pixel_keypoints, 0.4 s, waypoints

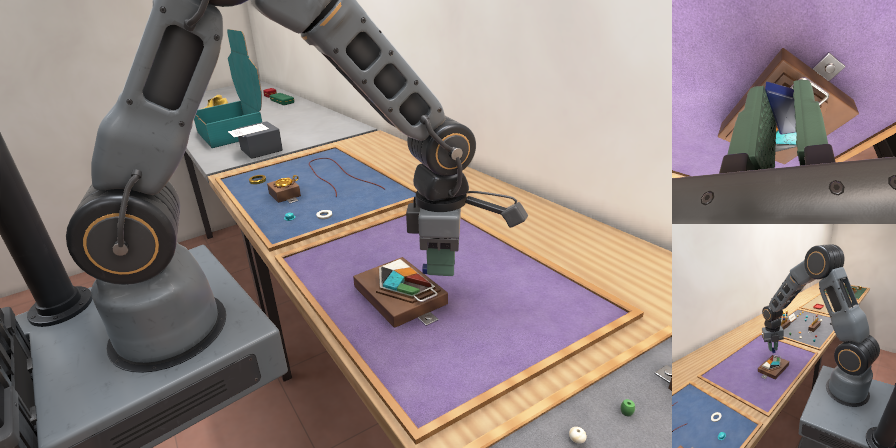R 160 58 696, 11 87 47, -26 48 -84, 17. Base. Camera 477, -11 -87 -47

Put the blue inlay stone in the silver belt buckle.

R580459519586555512578572524 B500500500
